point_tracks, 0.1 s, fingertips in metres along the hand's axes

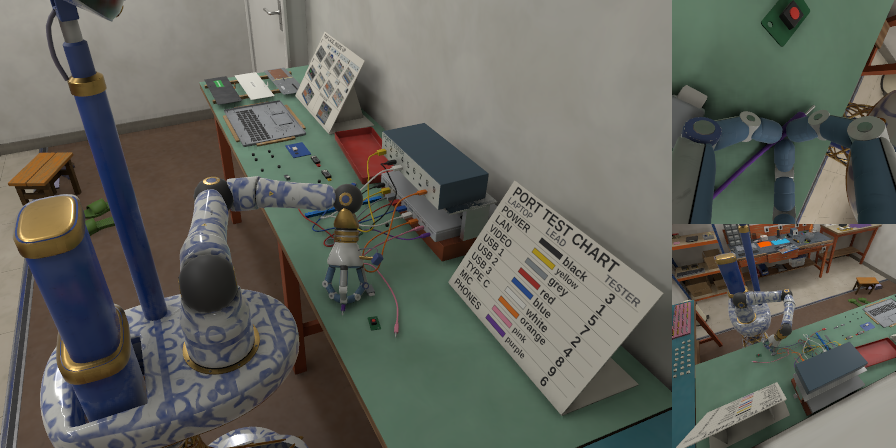R 20 192 1325, -3 100 4, -91 -1 -41, 7, tips 0 -11 133, 11 5 133, -10 6 132. Base. Camera 1722, -3 -82 -57
0: (344.9, 252.7, 1.320)
1: (348.4, 301.8, 1.330)
2: (338.3, 302.4, 1.319)
3 thumb: (0.000, -0.011, 0.133)
4 index: (0.011, 0.005, 0.133)
5 middle: (-0.010, 0.006, 0.132)
base: (0.000, 0.000, 0.000)

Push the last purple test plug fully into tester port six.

0: (344.9, 253.5, 1.321)
1: (347.1, 302.6, 1.330)
2: (339.2, 303.0, 1.321)
3 thumb: (0.000, -0.005, 0.131)
4 index: (0.007, 0.005, 0.131)
5 middle: (-0.007, 0.003, 0.131)
